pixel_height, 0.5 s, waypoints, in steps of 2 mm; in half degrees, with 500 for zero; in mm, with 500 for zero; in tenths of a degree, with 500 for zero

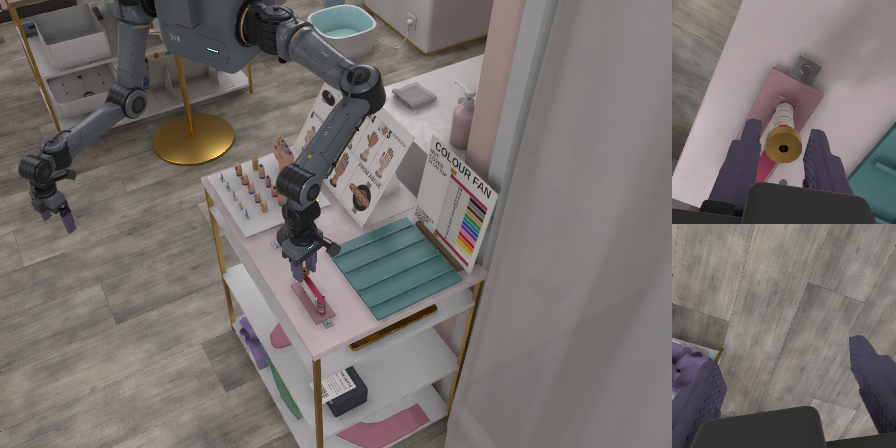R -838 1400 1386, 0 100 0, -86 0 51, 94. L -81 1240 1054, 0 100 0, 68 0 73, 34. Base. Camera 2097, 0 71 70, 100 0 0

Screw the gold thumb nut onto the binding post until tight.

R058221348 L303270428500373499500 B500500500
